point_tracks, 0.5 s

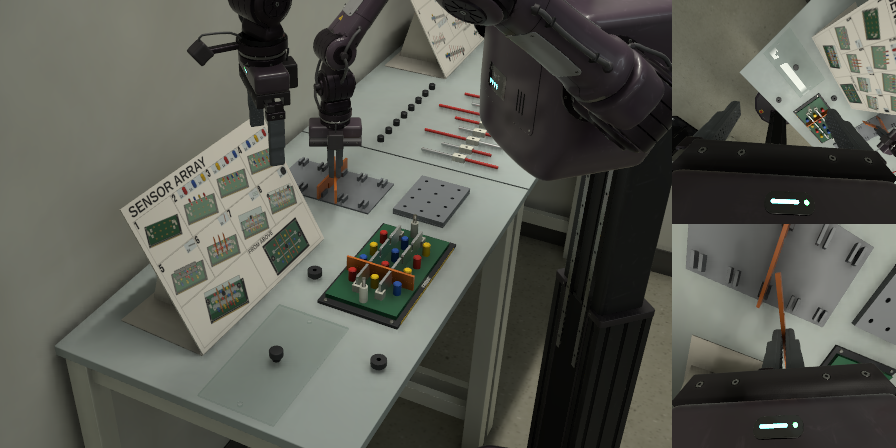R -2 -115 1984, -1 83 56, 100 -1 2, 4. L -99 -125 1303, 0 83 56, -30 -54 79, 110. Base. Camera 1967, 0 -83 -56
0: (334.3, 121.0, 1.916)
1: (328.5, 170.0, 1.983)
2: (339.5, 170.0, 1.984)
10: (261.8, 57.7, 1.235)
11: (255.0, 115.4, 1.354)
12: (276.8, 157.4, 1.251)
base: (0.000, 0.000, 0.000)

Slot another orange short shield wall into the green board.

0: (358.6, 143.0, 1.823)
1: (353.1, 194.8, 1.887)
2: (361.5, 192.4, 1.895)
10: (261.9, 57.5, 1.235)
11: (255.2, 115.3, 1.354)
12: (277.0, 157.3, 1.252)
